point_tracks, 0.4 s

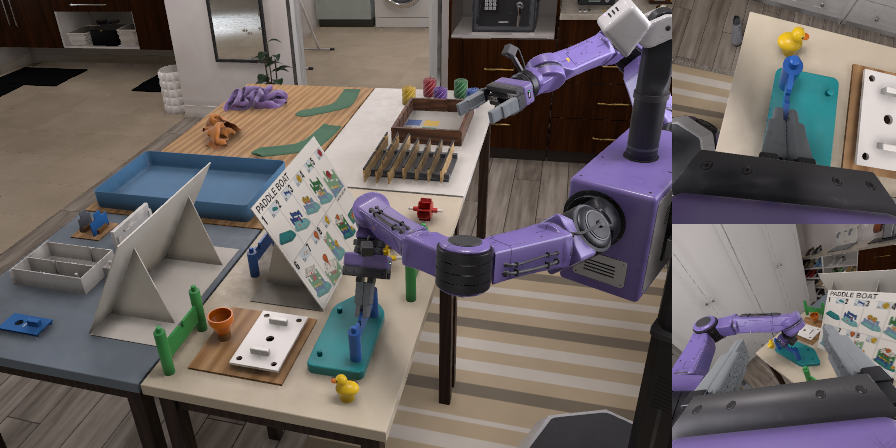R 312 -247 1465, -82 48 -32, -50 -29 82, 94. L 57 186 1411, -10 99 -6, -96 -8 28, 5. Base. Camera 963, -7 -86 -50
0: (516.7, 88.2, 1.504)
1: (494.9, 114.9, 1.419)
2: (460.2, 106.8, 1.512)
10: (367.4, 254.2, 1.418)
11: (356.0, 309.9, 1.414)
12: (367.5, 311.4, 1.407)
base: (0.000, 0.000, 0.000)

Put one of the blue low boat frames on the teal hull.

10: (367.6, 257.5, 1.422)
11: (357.4, 313.2, 1.417)
12: (366.5, 314.3, 1.412)
